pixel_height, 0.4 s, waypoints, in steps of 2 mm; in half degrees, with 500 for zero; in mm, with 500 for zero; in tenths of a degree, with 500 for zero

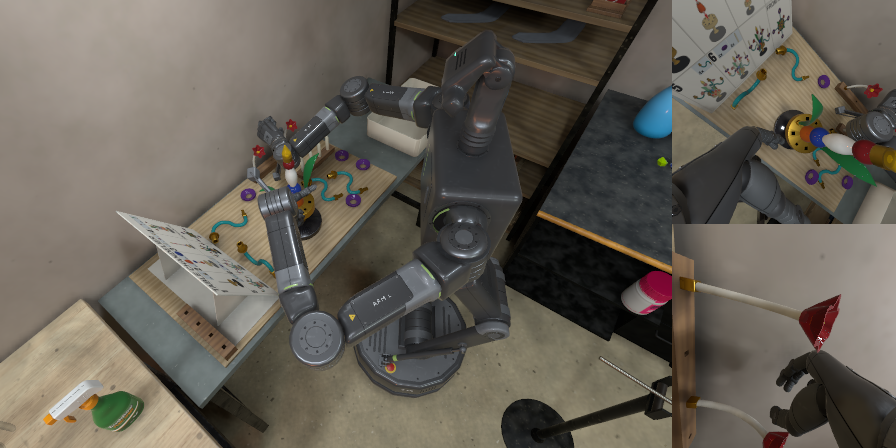R -263 848 1072, 17 32 93, -91 -31 27, 27, tips 15 26 125, 24 68 125, 7 68 126, -10 41 66, -21 39 59. L -130 769 649, 49 44 75, 59 -80 9, 96, tips 15 12 123, 23 -106 124, 6 -106 125, -10 -40 66, -22 -39 60. Base. Camera 1876, -4 80 59, 100 4 0

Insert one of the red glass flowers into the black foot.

R280130506500508511499t500500500i500500500m500500500l501499499 L301201553t500500500i500500500r500500500l500500500 B500500500
